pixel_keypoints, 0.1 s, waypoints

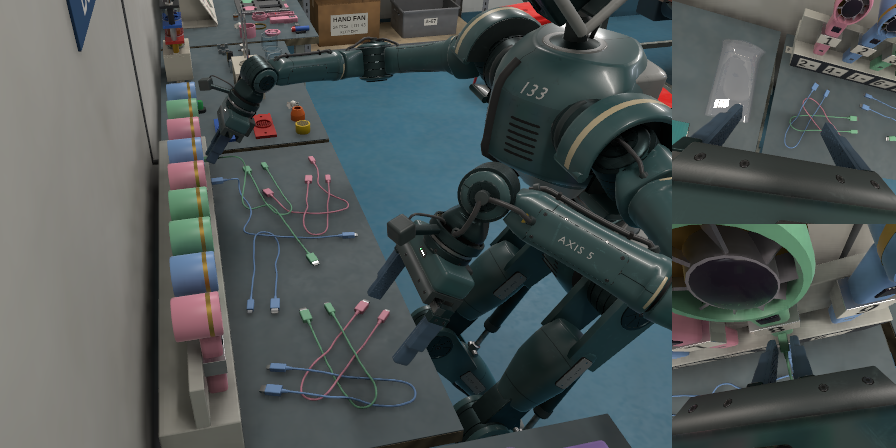R -270 -152 1425, -54 75 38, -21 -56 80, 18. L 69 122 824, -50 76 41, -21 -57 80, 110. Base. Camera 791, -1 -82 -57

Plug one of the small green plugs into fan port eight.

R402327500378401499376387502 L606537500 B500500500
